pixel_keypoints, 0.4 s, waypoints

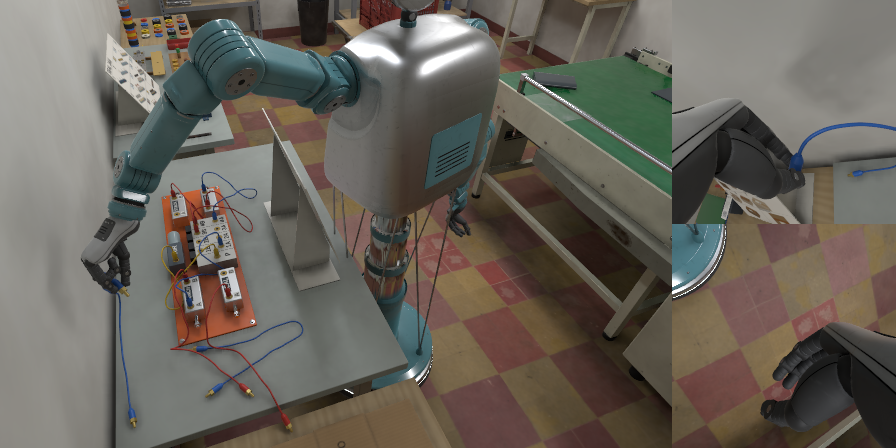R 503 35 1760, 59 79 18, -38 7 92, 25, tips 15 27 124, 21 67 125, 4 67 126. L -420 116 864, 8 85 52, 56 -47 68, 3, tips 15 -33 125, 16 -57 126, 7 -45 63. Base. Camera 1795, 2 -75 -67

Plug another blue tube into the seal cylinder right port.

R610476500631511497622512503t500500500i500500500m500500499 L260510500287584498278592502t502490498i502509497m500499500 B500500500
